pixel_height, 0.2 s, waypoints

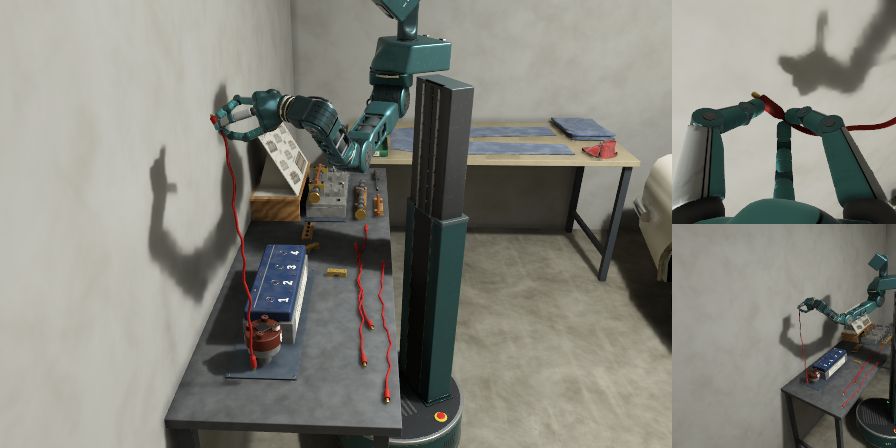R -270 378 1281, -95 32 3, 16 56 -81, 21, tips 0 -35 152, 9 5 152, -10 5 152. Base. Camera 1069, 0 44 90, 100 1 0

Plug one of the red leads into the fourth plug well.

R222125691501500500485t500500500i486492492m514491491 B500500500
